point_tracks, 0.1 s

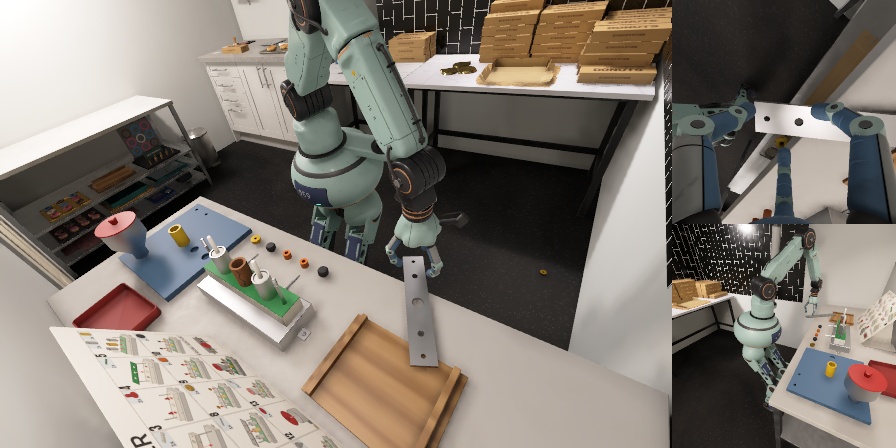R 193 84 715, 19 71 68, -52 66 -54, 70, tips 0 -44 146, 37 21 146, -37 21 146. Base. Camera 1397, -17 -74 -65
0: (416.5, 222.5, 0.633)
1: (424.0, 245.2, 0.739)
2: (409.5, 273.1, 0.691)
3: (0.000, -0.044, 0.146)
4: (0.037, 0.021, 0.146)
5: (-0.037, 0.021, 0.146)
base: (0.000, 0.000, 0.000)

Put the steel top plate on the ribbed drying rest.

0: (416.2, 222.8, 0.636)
1: (421.2, 243.9, 0.746)
2: (411.3, 273.6, 0.692)
3: (0.000, -0.044, 0.147)
4: (0.038, 0.022, 0.146)
5: (-0.038, 0.022, 0.146)
